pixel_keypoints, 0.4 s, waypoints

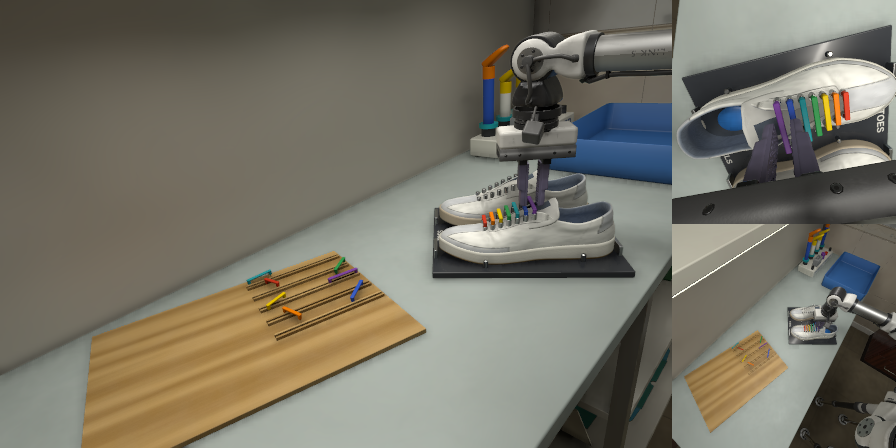R 332 -45 720, 13 90 41, -97 3 25, 15. Base. Camera 1212, -14 -90 -40

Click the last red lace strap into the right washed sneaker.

R697341491702447493683449491 B500500500
